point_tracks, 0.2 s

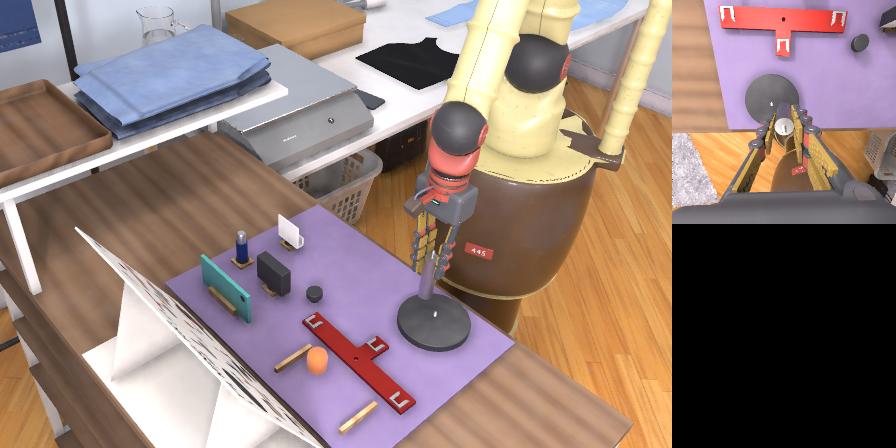R 168 69 1177, -6 77 63, -71 -48 52, 25. Camera 1741, 5 -78 -62
0: (441.3, 208.9, 1.101)
1: (440.6, 269.0, 1.166)
2: (420.6, 256.0, 1.189)

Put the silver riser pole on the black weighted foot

0: (452.6, 216.6, 1.091)
1: (450.4, 275.5, 1.157)
2: (433.0, 265.5, 1.175)
